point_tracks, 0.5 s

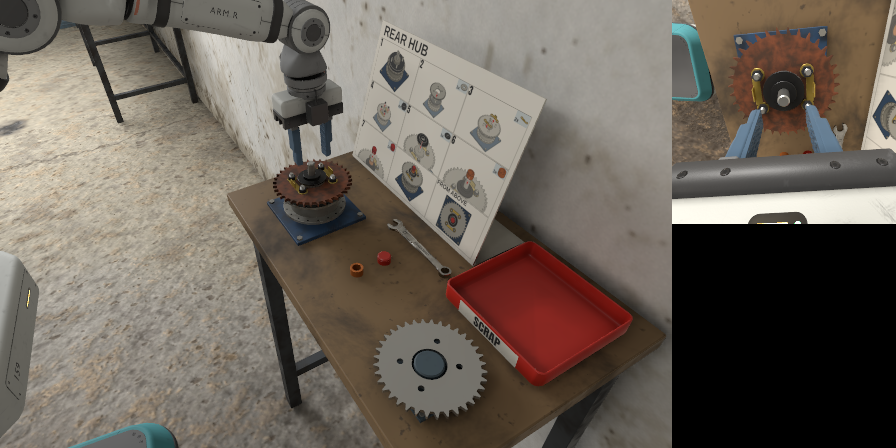R -44 -129 864, 4 76 65, 87 -34 35, 46. Base. Camera 605, -4 -76 -65
0: (305.7, 89.4, 0.787)
1: (294.6, 157.1, 0.852)
2: (327.0, 146.6, 0.876)
base: (0.000, 0.000, 0.000)

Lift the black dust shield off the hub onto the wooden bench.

0: (305.7, 111.5, 0.822)
1: (294.9, 174.8, 0.888)
2: (326.0, 164.2, 0.911)
